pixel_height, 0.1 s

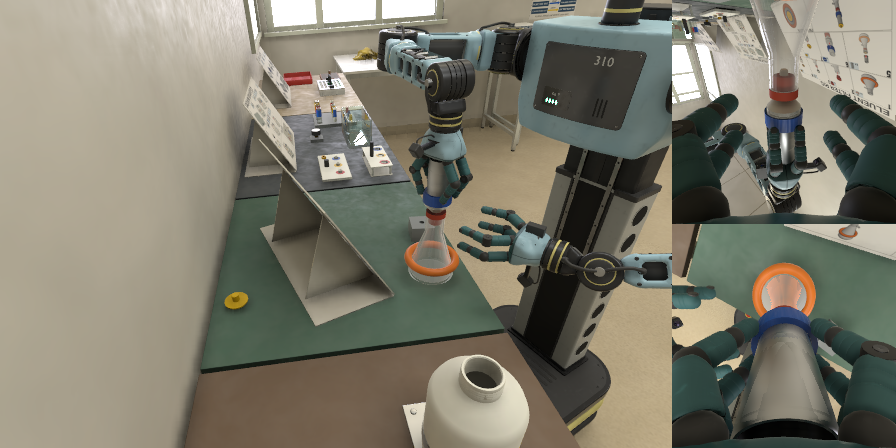R 192 392 713, 0 100 0, -64 0 77, 41, tips 19 -28 130, 19 29 131, -19 29 131, -19 -28 130. L 260 450 653, -75 0 66, -66 0 -75, 76, tips 19 46 131, 19 -46 131, -19 -47 131, -19 46 131. Base. Camera 613, -3 54 84, 100 6 0

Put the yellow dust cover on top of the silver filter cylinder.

R437190220500499500485t499527489i502458480m502458480r502541480 L479228163500500501501t500500500i500500500m500500500r500500500 B500500500
